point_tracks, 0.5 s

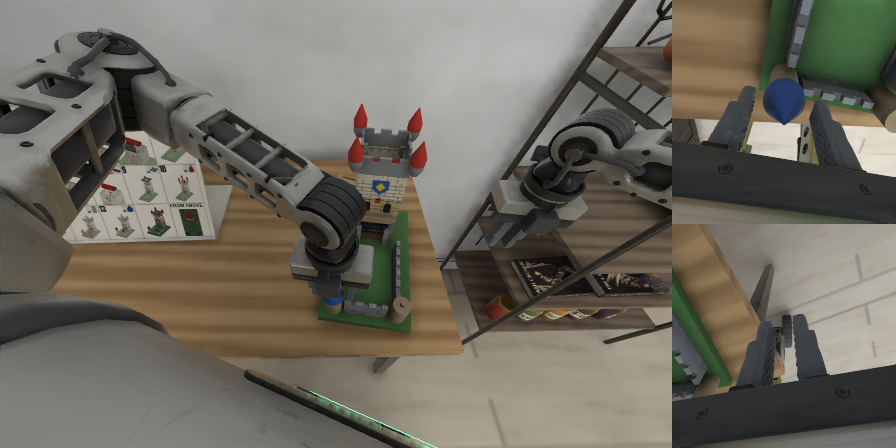R 304 28 467, 0 61 79, 99 12 -10, 18. L -5 114 440, 0 60 80, 99 12 -9, 50. Base. Head 20 53. Camera 521, 0 -61 -79
0: (541.1, 192.5, 0.372)
1: (488.8, 237.0, 0.469)
2: (510.2, 239.5, 0.466)
10: (331.3, 253.8, 0.344)
11: (352.3, 291.4, 0.437)
12: (312.6, 285.6, 0.444)
base: (0.000, 0.000, 0.000)
head: (0.349, 0.918)

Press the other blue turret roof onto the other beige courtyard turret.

0: (541.0, 192.5, 0.372)
1: (488.8, 237.0, 0.469)
2: (510.2, 239.5, 0.466)
10: (310.3, 197.8, 0.387)
11: (336.0, 235.7, 0.489)
12: (295.4, 236.8, 0.488)
head: (0.347, 0.919)
